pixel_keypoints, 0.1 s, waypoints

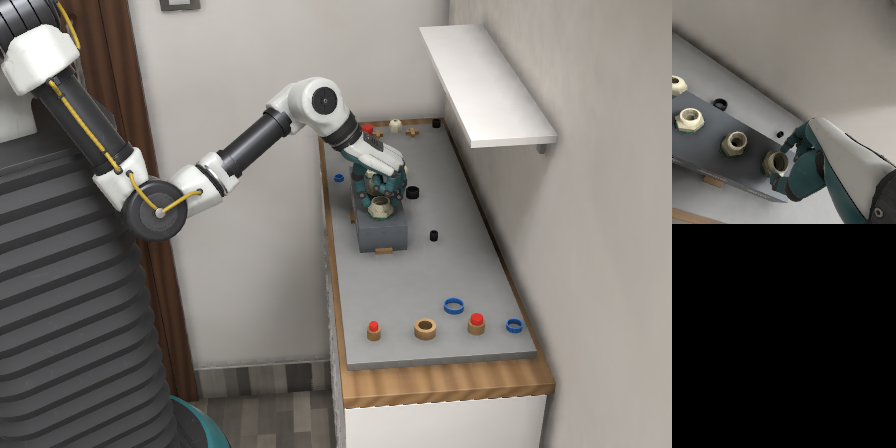R 78 -42 1359, 3 84 53, 100 -1 -4, 20, tips 15 22 124, 16 71 125, 7 44 68, -10 41 60, -21 39 54. Base. Camera 796, -3 -84 -54

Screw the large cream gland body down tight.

R543371500536468494551458508t500504500i499497500m500500506r500500507l500500505 B499500500
